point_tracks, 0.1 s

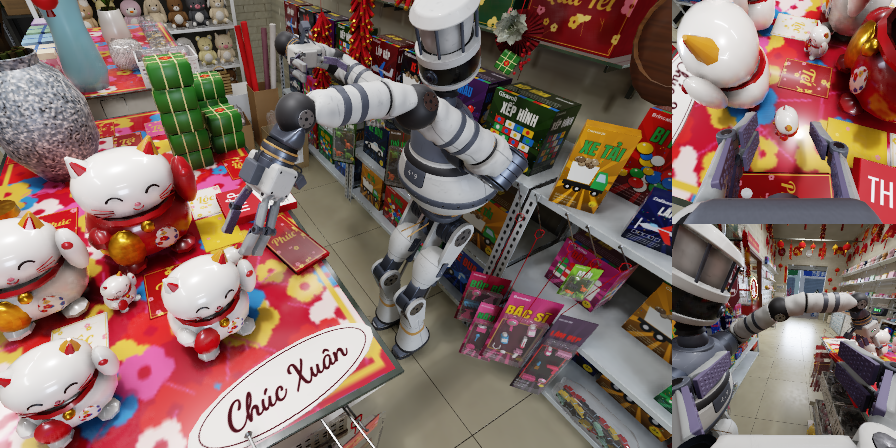R -22 -395 906, 55 60 -58, -83 31 -46, 120. L -168 20 623, -45 87 20, -69 -48 54, 65. Camera 504, 1 -76 -65
0: (303.5, 55.2, 0.976)
1: (348.5, 67.4, 0.938)
2: (302.8, 73.0, 0.873)
10: (267.8, 173.8, 0.599)
11: (227.7, 223.0, 0.646)
12: (253.7, 246.9, 0.600)

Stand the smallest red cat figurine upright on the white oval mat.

0: (303.4, 55.3, 0.976)
1: (348.4, 67.5, 0.938)
2: (302.7, 73.1, 0.873)
10: (262.5, 181.6, 0.605)
11: (223.0, 229.8, 0.652)
12: (248.4, 254.0, 0.606)
